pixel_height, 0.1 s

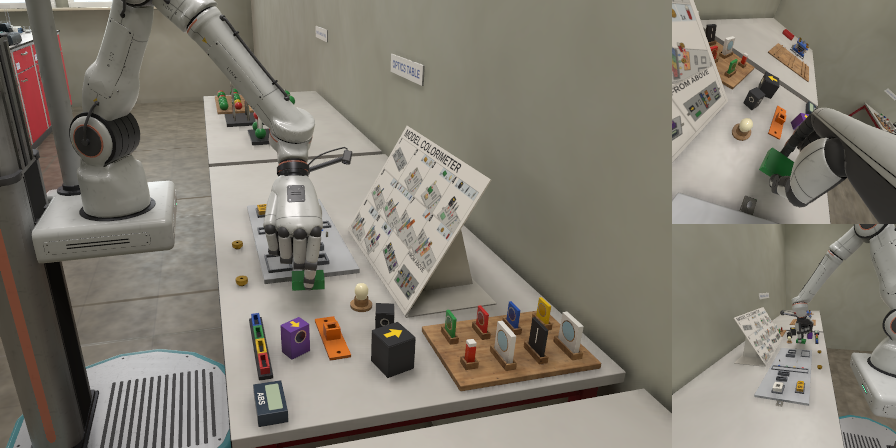R -60 537 991, 0 100 0, 8 0 -100, 19, tips 21 39 176, 21 96 178, 10 63 89, -14 60 79, -31 59 73. Base. Camera 592, 0 40 92, 100 1 0

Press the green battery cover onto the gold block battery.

R301259063500518500485t503535489i506465488m500500500r500501499l501500500 B500500500
